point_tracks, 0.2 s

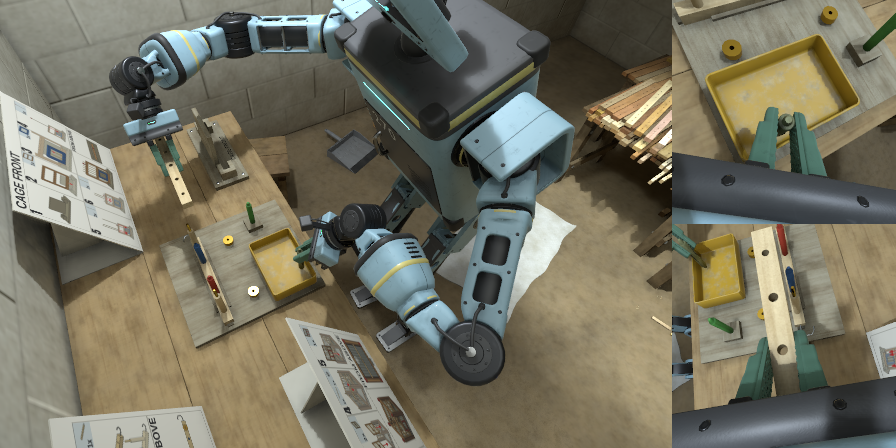R -374 -126 936, 31 91 28, -88 39 -29, 21. L -82 70 943, -65 36 67, 15 -80 58, 13. Base. Camera 886, 1 -59 -81
0: (148.6, 116.4, 0.902)
1: (180.3, 164.8, 0.942)
2: (162.5, 171.1, 0.930)
10: (333.2, 235.5, 0.863)
11: (301.0, 247.3, 0.952)
12: (298.1, 259.5, 0.933)
base: (0.000, 0.000, 0.000)

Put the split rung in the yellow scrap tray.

0: (148.6, 116.3, 0.902)
1: (175.8, 166.3, 0.939)
2: (167.1, 169.4, 0.933)
10: (328.6, 236.6, 0.869)
11: (297.0, 248.4, 0.959)
12: (294.1, 260.1, 0.940)
